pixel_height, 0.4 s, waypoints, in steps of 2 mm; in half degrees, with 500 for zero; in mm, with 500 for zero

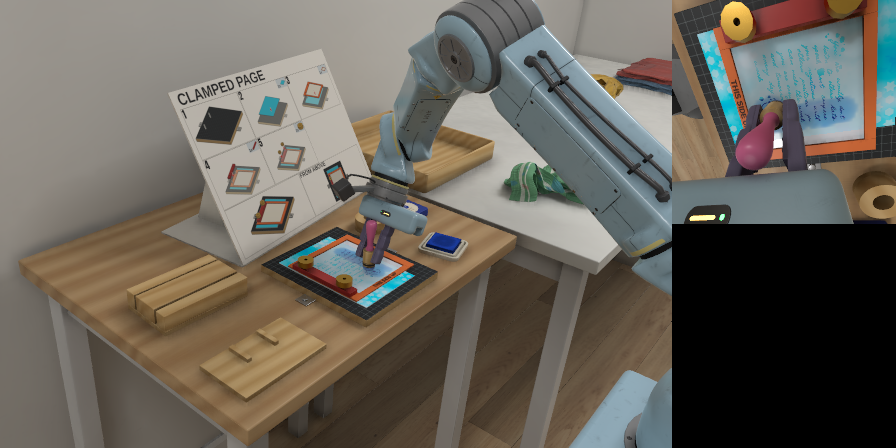R 72 536 939, -29 89 -35, -76 0 65, 19. Camera 1383, 2 46 89, 100 -5 0

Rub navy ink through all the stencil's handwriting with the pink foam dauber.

R347243423501500500481
